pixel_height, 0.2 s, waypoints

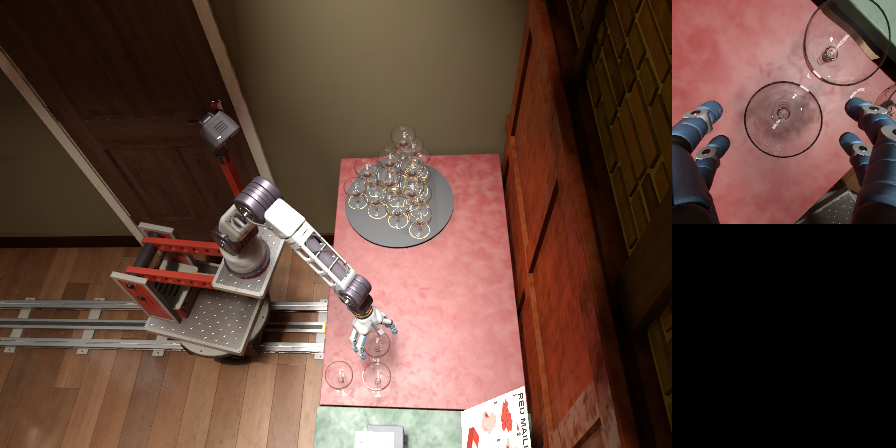R -104 1710 706, 15 97 -21, -79 0 -61, 111, tips 19 -64 147, 18 63 147, -18 64 147, -18 -64 147. Base. Camera 1852, -11 82 56, 99 13 0

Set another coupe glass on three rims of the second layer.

R374340126500500500493t500505500i500495500m500496500r500504500
